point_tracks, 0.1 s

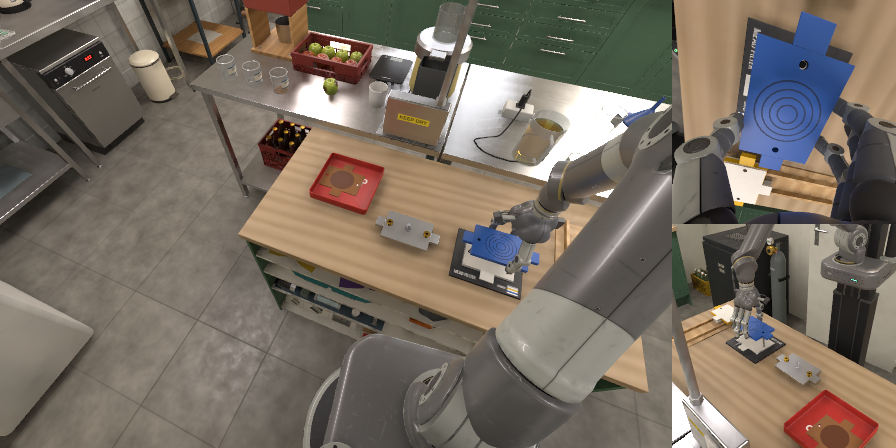R 497 66 868, -1 56 83, 15 -82 55, 138, tips 0 -66 179, 30 70 179, 0 96 176, -30 56 178. Base. Camera 1729, 0 -55 -83
0: (530.0, 222.7, 0.768)
1: (512.1, 270.8, 0.824)
2: (503.1, 223.6, 0.912)
3: (0.000, -0.066, 0.179)
4: (0.030, 0.070, 0.179)
5: (0.000, 0.096, 0.176)
6: (-0.030, 0.056, 0.178)
base: (0.000, 0.000, 0.000)

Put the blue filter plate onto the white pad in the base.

0: (528.7, 224.1, 0.772)
1: (510.2, 269.2, 0.833)
2: (502.4, 226.4, 0.911)
3: (0.000, -0.039, 0.179)
4: (0.030, 0.051, 0.181)
5: (0.000, 0.095, 0.176)
6: (-0.030, 0.037, 0.177)
